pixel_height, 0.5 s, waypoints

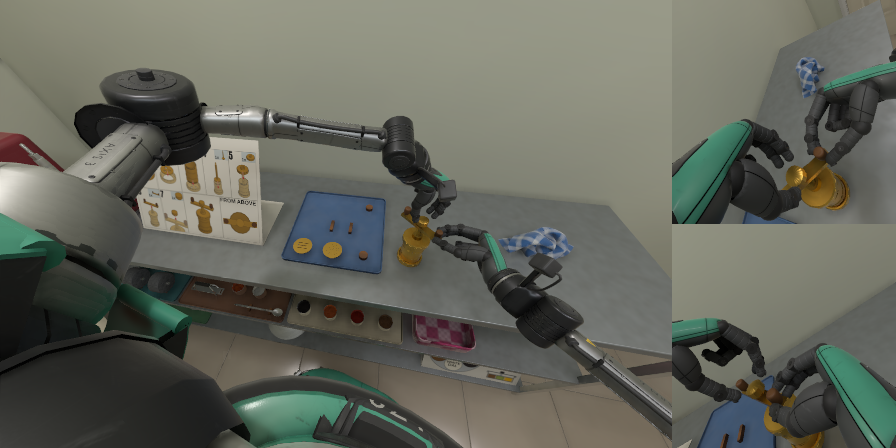R 229 411 310, -75 30 58, 61 -1 79, 11, tips 15 33 124, 24 58 125, 6 59 126, -10 43 55, -22 42 51. L 194 380 352, 0 100 0, -91 0 -41, 30, tips 15 -24 125, 24 -69 126, 6 -69 125, -10 -40 66, -22 -39 59. Base. Head 23 46. Camera 559, -2 76 65, 100 2 0

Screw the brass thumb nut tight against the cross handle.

R440236149500500500489t500516495i498494498m500493497r500500500l500500500 L424214178500382501501t500500500i500501500m500499500r500500500l500500500 B500500500
